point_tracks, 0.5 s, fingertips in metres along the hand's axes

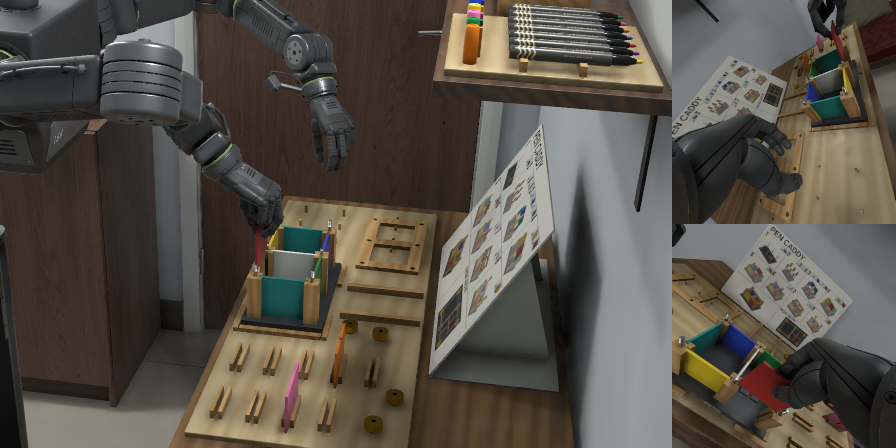R -116 7 1588, 1 87 49, 99 7 -15, 0, tips 12 32 104, 20 44 105, 5 45 106, -9 36 47, -18 35 43. L -17 -113 1830, -4 90 44, -52 -40 76, 32, tips 13 -17 104, 20 -61 105, 5 -62 106, -9 -34 55, -18 -32 50. Base. Camera 868, 4 -90 -44
0: (257.2, 158.4, 1.529)
1: (255.0, 226.8, 1.590)
2: (267.4, 227.7, 1.587)
3 thumb: (0.012, 0.032, 0.104)
4 index: (0.020, 0.044, 0.105)
5 middle: (0.005, 0.045, 0.106)
6 ring: (-0.009, 0.036, 0.047)
7 little: (-0.018, 0.035, 0.043)
10: (328.2, 97.8, 1.777)
11: (318.4, 155.9, 1.850)
12: (333.3, 165.9, 1.811)
13 thumb: (0.013, -0.017, 0.104)
14 index: (0.020, -0.061, 0.105)
15 middle: (0.005, -0.062, 0.106)
16 ring: (-0.009, -0.034, 0.055)
17 little: (-0.018, -0.032, 0.050)
base: (0.000, 0.000, 0.000)

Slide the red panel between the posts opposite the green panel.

0: (257.5, 162.2, 1.536)
1: (254.5, 231.5, 1.593)
2: (266.9, 232.4, 1.590)
3 thumb: (0.013, 0.041, 0.101)
4 index: (0.019, 0.039, 0.104)
5 middle: (0.005, 0.041, 0.104)
7 little: (-0.018, 0.034, 0.044)
13 thumb: (0.012, -0.016, 0.104)
17 little: (-0.018, -0.033, 0.049)
